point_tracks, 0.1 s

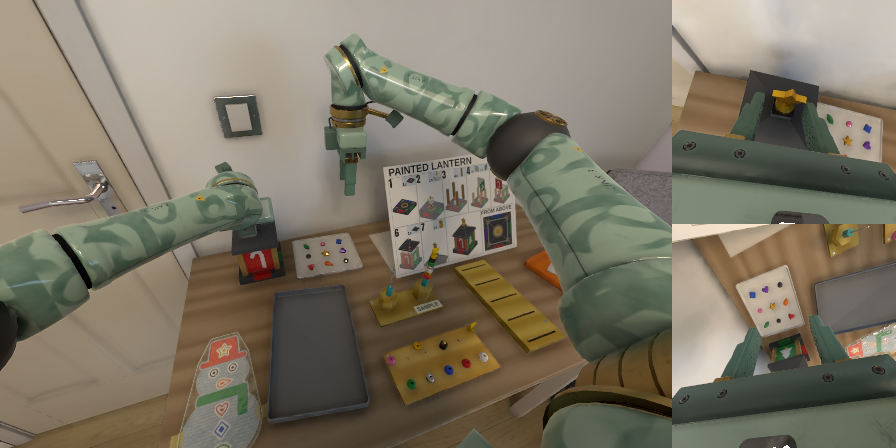R 24 -91 541, 0 79 61, 13 61 -79, 58. L -202 -5 600, -20 15 97, 96 -17 22, 46. Base. Head -32 38. Camera 520, 0 -79 -62
0: (347.6, 122.8, 0.468)
1: (343.2, 172.4, 0.572)
2: (349.1, 189.9, 0.511)
10: (242.0, 211.1, 0.484)
11: (264.3, 218.5, 0.607)
12: (235.6, 223.2, 0.593)
base: (0.000, 0.000, 0.000)
head: (-0.559, 0.663)

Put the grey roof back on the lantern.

0: (347.4, 122.7, 0.468)
1: (343.1, 172.4, 0.572)
2: (349.0, 189.8, 0.511)
10: (240.8, 209.5, 0.470)
11: (265.1, 217.2, 0.594)
12: (233.1, 222.4, 0.578)
